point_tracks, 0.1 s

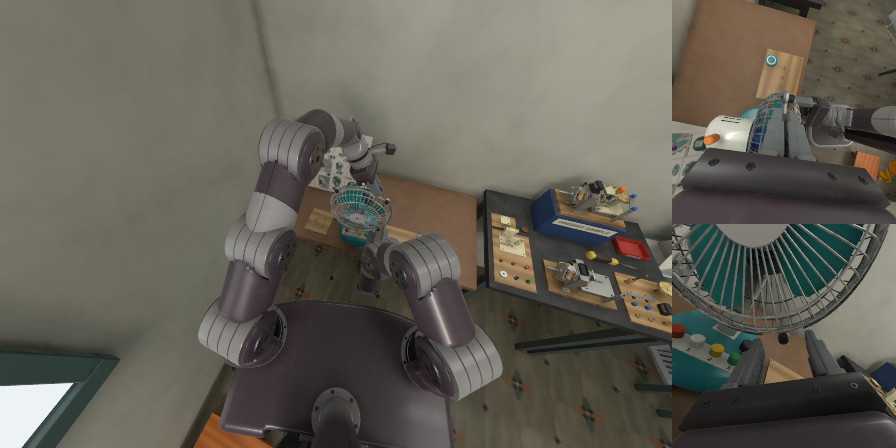R 170 35 905, 27 -81 52, 68 -23 -70, 57. L 137 -110 739, 48 58 66, -27 81 -52, 8. Base. Camera 896, 0 -55 -84
0: (371.9, 258.4, 0.842)
1: (369.7, 233.6, 0.932)
2: (385.2, 229.8, 0.878)
10: (361.8, 162.0, 0.660)
11: (375.6, 192.8, 0.732)
12: (377.1, 186.5, 0.747)
base: (0.000, 0.000, 0.000)

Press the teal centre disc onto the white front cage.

0: (372.0, 258.2, 0.843)
1: (369.2, 233.7, 0.935)
2: (386.0, 229.5, 0.876)
10: (362.0, 162.9, 0.664)
11: (375.7, 192.8, 0.738)
12: (376.8, 188.3, 0.749)
